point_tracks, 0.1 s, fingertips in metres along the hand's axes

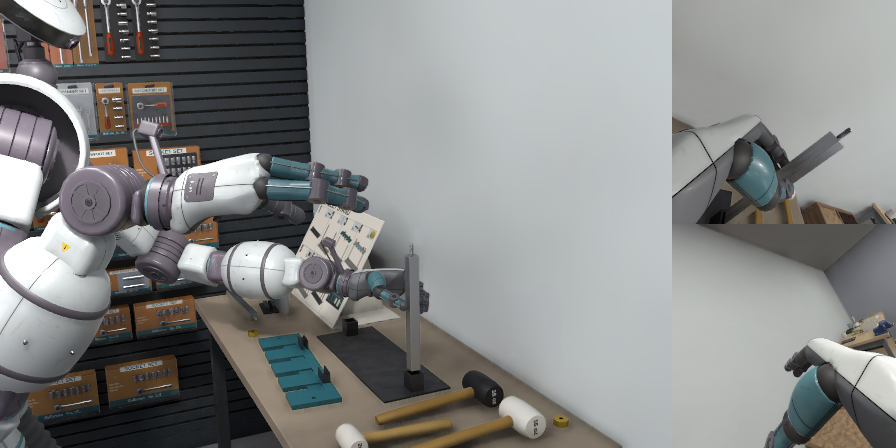R -19 -25 851, 85 20 48, 52 -18 -84, 119, tips 21 -14 152, 30 130 154, 6 130 155. L 156 165 1506, 38 35 -86, -93 11 -36, 16, tips 20 -40 153, 29 -76 155, 6 -77 154. Base. Camera 693, -4 -98 -22
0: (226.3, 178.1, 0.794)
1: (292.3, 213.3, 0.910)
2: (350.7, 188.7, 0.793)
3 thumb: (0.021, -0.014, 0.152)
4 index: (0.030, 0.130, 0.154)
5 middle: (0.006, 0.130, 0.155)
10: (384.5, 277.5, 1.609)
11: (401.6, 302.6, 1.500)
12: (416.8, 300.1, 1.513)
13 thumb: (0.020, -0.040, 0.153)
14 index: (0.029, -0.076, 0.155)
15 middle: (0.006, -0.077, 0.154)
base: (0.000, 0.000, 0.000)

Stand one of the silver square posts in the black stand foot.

0: (226.1, 178.2, 0.794)
1: (292.1, 213.3, 0.909)
2: (350.5, 188.7, 0.793)
10: (384.3, 279.9, 1.610)
11: (405.0, 304.2, 1.504)
12: (413.9, 302.6, 1.512)
13 thumb: (0.024, -0.074, 0.139)
14 index: (0.029, -0.051, 0.144)
15 middle: (0.006, -0.065, 0.149)
